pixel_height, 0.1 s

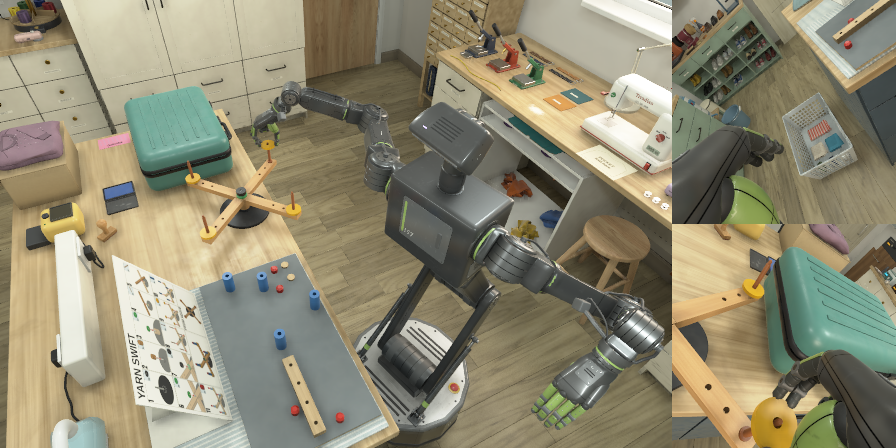R -253 991 1360, 1 100 0, -100 1 8, 45, tips 15 13 125, 24 72 126, 6 72 125, -10 41 59, -22 41 54. L 472 943 395, 0 100 0, 86 0 52, 96, tips 15 12 123, 21 -106 124, 4 -106 125, -13 -107 122, -28 -104 102. Base. Camera 1150, 0 72 69, 100 0 0

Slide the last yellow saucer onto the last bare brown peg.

R266143155500500500485t501507500i499498499m500497499r500500501l500500500 L556396206 B500500500
